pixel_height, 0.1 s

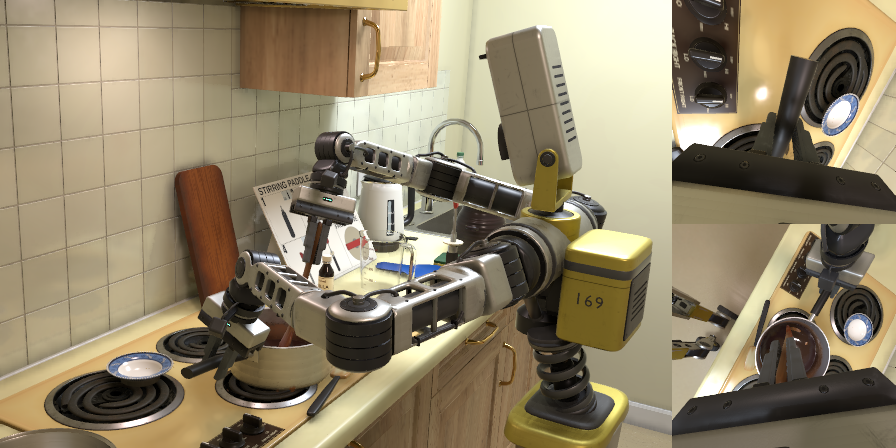R -27 420 1381, -17 91 -37, -95 -25 -19, 9. L -186 581 1246, -37 91 19, -77 -42 48, 23. Base. Camera 673, 1 25 97, 100 -4 0

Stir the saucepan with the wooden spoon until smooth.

R311262242500500499491 L213366093500500500494 B500500500
